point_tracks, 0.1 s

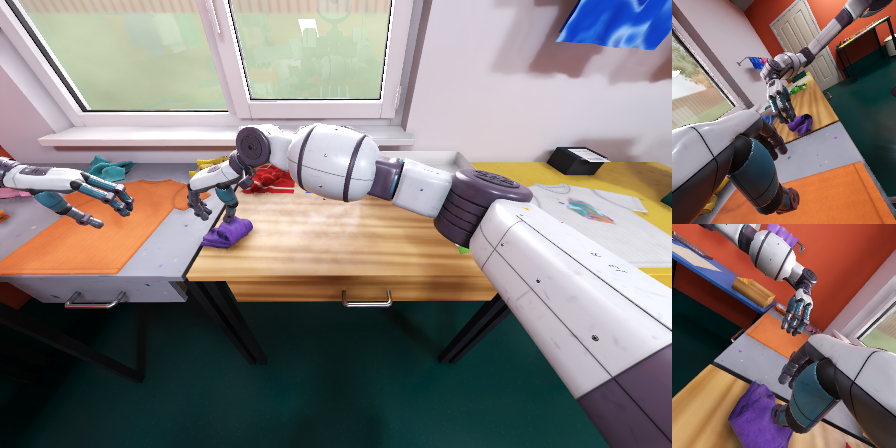R -325 -25 608, -23 72 66, -97 -21 -11, 36, tips 22 30 153, 30 85 155, 6 87 154. L -585 -22 577, 32 64 70, -91 42 3, 60, tips 21 -18 153, 29 -98 155, 5 -98 155. Base. Head 0 42. Camera 1222, 0 -74 -67
0: (208.8, 176.2, 0.529)
1: (225.6, 216.2, 0.611)
2: (204.5, 211.7, 0.605)
3: (0.022, 0.030, 0.153)
4: (0.030, 0.085, 0.155)
5: (0.006, 0.087, 0.154)
10: (51.4, 178.3, 0.493)
11: (94.1, 221.2, 0.578)
12: (121.3, 208.0, 0.575)
13: (0.021, -0.018, 0.153)
14: (0.029, -0.098, 0.155)
15: (0.005, -0.098, 0.155)
base: (0.000, 0.000, 0.000)
head: (0.001, 0.732)

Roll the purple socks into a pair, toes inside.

0: (214.2, 176.6, 0.526)
1: (232.6, 217.1, 0.607)
2: (211.5, 212.3, 0.605)
3: (0.021, 0.028, 0.153)
4: (0.030, 0.087, 0.155)
5: (0.006, 0.087, 0.155)
10: (51.5, 178.2, 0.493)
11: (94.1, 221.2, 0.578)
12: (121.4, 207.9, 0.575)
